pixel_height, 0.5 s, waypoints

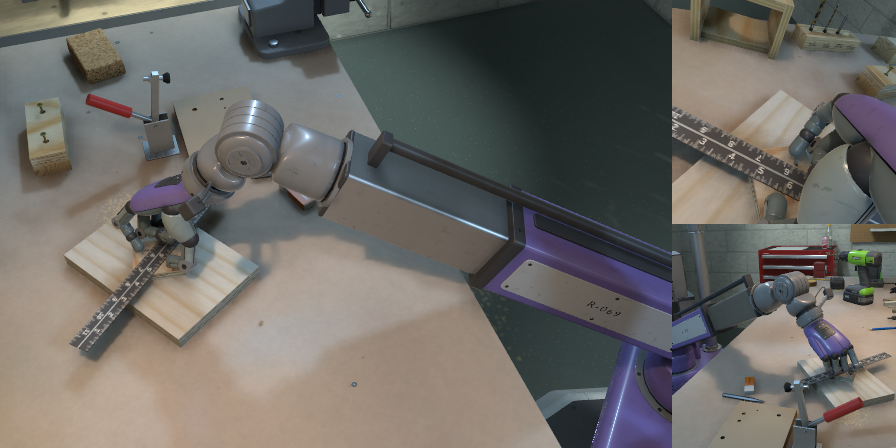R -227 734 614, -13 96 -26, -90 0 45, 16, tips 18 23 104, 17 75 105, 7 33 80, -8 30 72, -18 31 63. Camera 761, 0 74 68, 100 0 0

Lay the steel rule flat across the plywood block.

R154255037500498500506t499496501i499506500m500503506r500502505l500501507
